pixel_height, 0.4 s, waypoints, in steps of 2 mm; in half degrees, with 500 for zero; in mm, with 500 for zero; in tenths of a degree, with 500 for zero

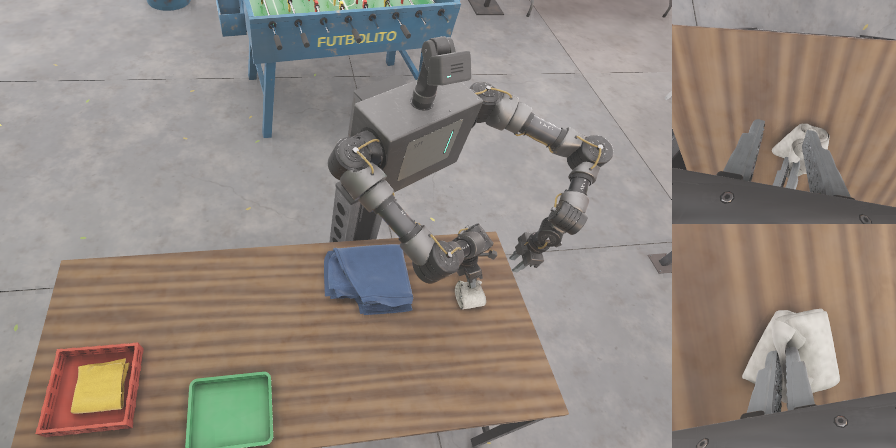R 601 1372 718, 36 90 -24, 18 -31 -93, 7. L 734 1279 754, -14 99 0, -4 -1 -100, 39. Base. Camera 2239, 6 82 57, 100 -8 0

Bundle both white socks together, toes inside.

R467282422497500499501 L514262480 B500500500
